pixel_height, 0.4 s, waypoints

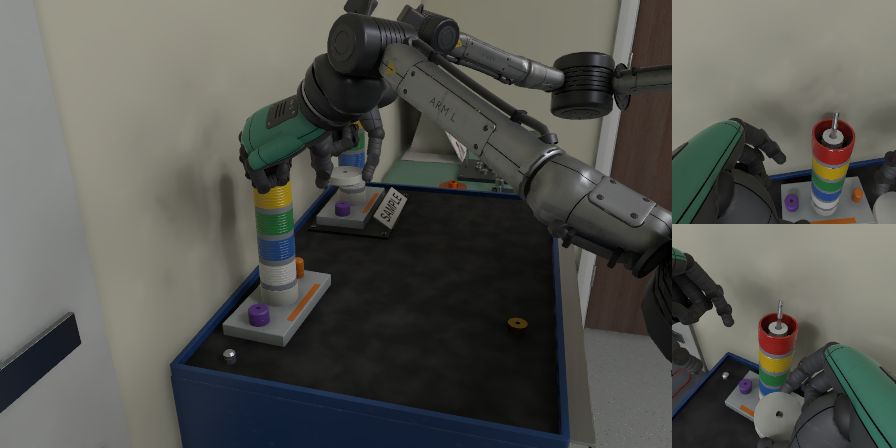R 1 260 746, -9 87 -49, -98 1 19, 30, tips 16 14 124, 15 72 125, 7 45 63, -10 42 56, -22 41 51. L -61 235 653, 5 87 49, 99 1 -12, 40, tips 15 -9 125, 15 -84 126, 6 -43 74, -10 -40 65, -21 -39 59. Base. Camera 461, -1 41 91, 100 3 0

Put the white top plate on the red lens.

R284097291501516500485t501517497i502483496m500500500r500500500l501500500 L382241193501503499501t500500500i500500500m500500500r500500501l501500501 B500500500
